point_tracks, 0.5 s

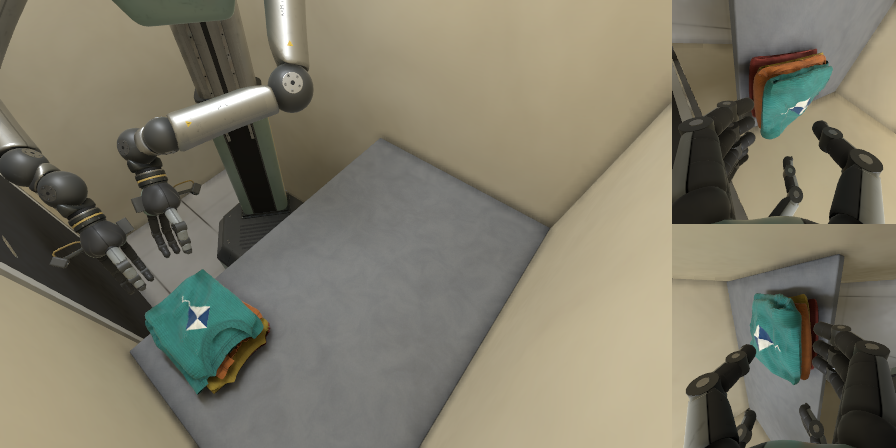R -429 127 695, 51 83 22, -53 10 84, 67, tips 0 -43 145, 23 42 147, 0 42 147, -23 42 147. L -354 52 729, 30 94 18, 65 -6 -75, 68, tips 0 43 145, 23 -42 147, 0 -42 147, -23 -42 147. Base. Camera 785, -2 -57 -82
0: (100.3, 235.8, 0.668)
1: (137.7, 282.4, 0.658)
2: (137.1, 280.2, 0.731)
3: (0.000, -0.043, 0.145)
4: (0.023, 0.042, 0.147)
5: (0.000, 0.042, 0.147)
6: (-0.023, 0.042, 0.147)
10: (158.5, 195.8, 0.707)
11: (185.3, 245.8, 0.696)
12: (174.3, 246.0, 0.762)
13: (0.000, 0.043, 0.145)
14: (0.023, -0.042, 0.147)
15: (0.000, -0.042, 0.147)
16: (-0.023, -0.042, 0.147)
base: (0.000, 0.000, 0.000)

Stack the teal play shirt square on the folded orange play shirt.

0: (92.6, 222.0, 0.643)
1: (130.0, 269.5, 0.618)
2: (132.4, 270.0, 0.712)
3: (0.000, -0.055, 0.145)
4: (0.023, 0.053, 0.147)
5: (0.000, 0.053, 0.147)
6: (-0.023, 0.053, 0.147)
10: (175.1, 181.4, 0.684)
11: (198.4, 235.3, 0.658)
12: (186.7, 234.6, 0.746)
13: (0.000, 0.055, 0.145)
14: (0.023, -0.053, 0.147)
15: (0.000, -0.053, 0.147)
16: (-0.023, -0.053, 0.147)
